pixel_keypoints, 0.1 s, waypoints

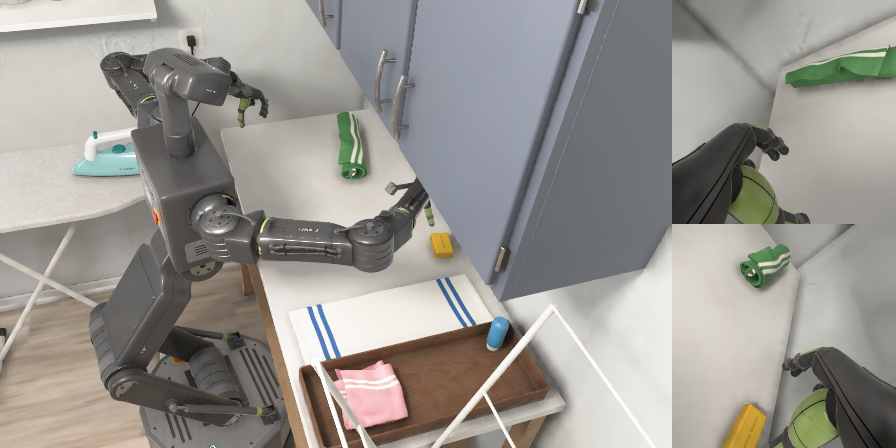R 249 -44 1634, 22 70 68, -8 -68 73, 96, tips 15 -10 124, 24 104 125, 7 104 126, -10 40 66, -21 39 60. L -263 -334 1890, -4 73 68, -68 48 -56, 71, tips 15 -4 124, 23 -89 126, 7 -90 125, -10 -40 66, -21 -39 59. Base. Camera 1228, 4 -73 -68

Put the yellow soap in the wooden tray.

R604452525613520525604478524t500498499i500502499m500502499r500500499l501500499 L414291500405350499428332501t500501499i500500500r500499500l500500500 B500500500
